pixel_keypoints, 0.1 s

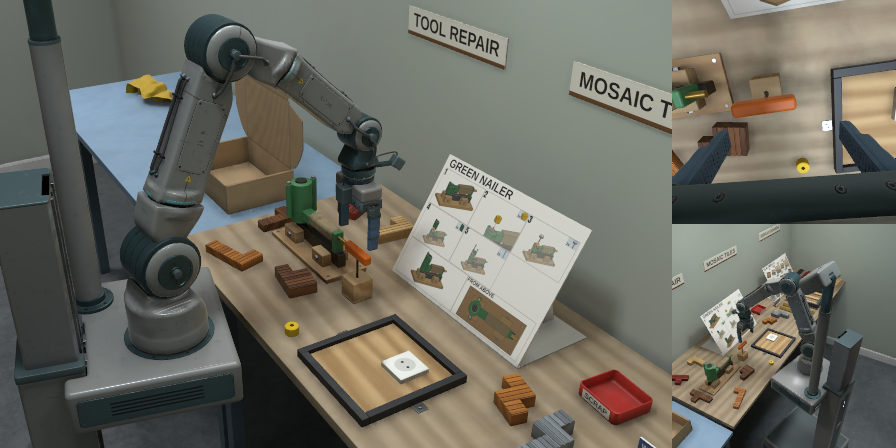R 45 16 1652, 0 89 47, 47 41 -78, 110. Base. Camera 980, 0 -88 -48

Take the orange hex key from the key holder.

R524426521509484520539522522
